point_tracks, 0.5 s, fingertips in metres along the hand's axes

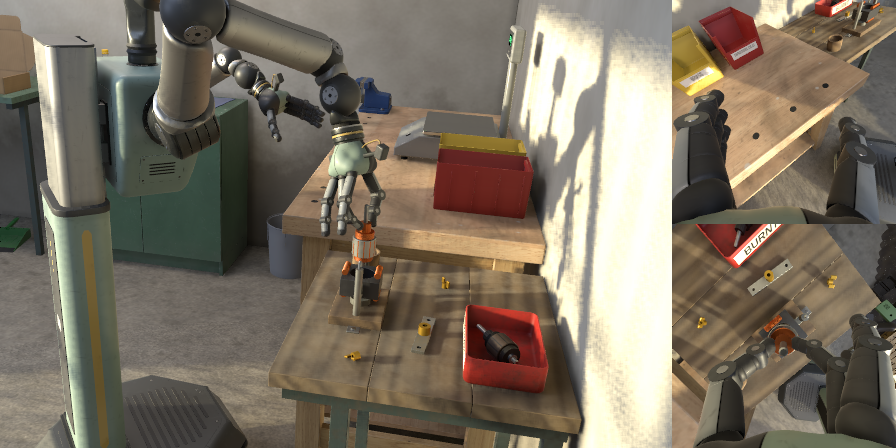R 53 -7 1223, 19 98 6, -73 18 -65, 15, tips 0 -18 144, 23 79 145, 0 15 146, -23 78 145. L -104 -268 1821, 64 69 -34, -73 43 -53, 126, tips 0 76 145, 23 -74 147, 0 -74 147, -23 -74 147. Camera 621, 5 -93 -36
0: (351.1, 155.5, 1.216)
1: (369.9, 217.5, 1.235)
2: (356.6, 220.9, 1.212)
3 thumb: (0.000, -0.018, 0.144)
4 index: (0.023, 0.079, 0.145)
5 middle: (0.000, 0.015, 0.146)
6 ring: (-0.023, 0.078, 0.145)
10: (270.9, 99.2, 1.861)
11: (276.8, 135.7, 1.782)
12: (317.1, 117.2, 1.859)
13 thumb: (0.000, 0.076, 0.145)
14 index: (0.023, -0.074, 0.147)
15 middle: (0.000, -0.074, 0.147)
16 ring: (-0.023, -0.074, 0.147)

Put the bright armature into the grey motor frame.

0: (350.9, 172.6, 1.231)
1: (366.1, 234.7, 1.243)
2: (358.6, 236.6, 1.230)
3 thumb: (0.000, 0.004, 0.135)
5 middle: (0.000, -0.016, 0.129)
10: (270.8, 99.2, 1.862)
11: (276.7, 135.7, 1.782)
12: (317.0, 117.2, 1.860)
